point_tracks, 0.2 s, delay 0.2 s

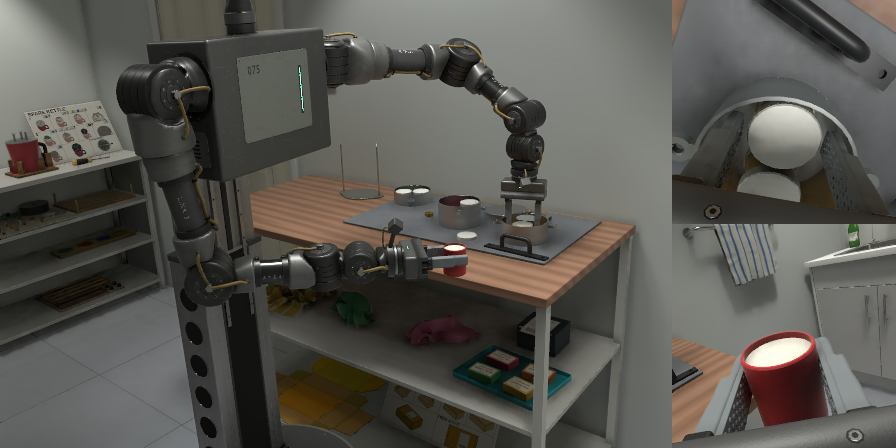R 257 65 1354, 100 -7 0, 2 32 -95, 47. L 497 -1 1724, 6 95 31, -90 -8 43, 61. Base. Camera 1438, -7 -95 -32
0: (400.8, 258.2, 1.355)
1: (454.9, 248.4, 1.386)
2: (461.3, 260.0, 1.323)
10: (523.0, 179.1, 1.687)
11: (506.3, 221.5, 1.742)
12: (537.4, 224.0, 1.707)
base: (0.000, 0.000, 0.000)

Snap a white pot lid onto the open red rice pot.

0: (400.8, 258.1, 1.355)
1: (455.4, 249.0, 1.382)
2: (460.8, 259.0, 1.327)
10: (522.6, 170.6, 1.680)
11: (505.9, 213.4, 1.735)
12: (537.1, 215.8, 1.700)
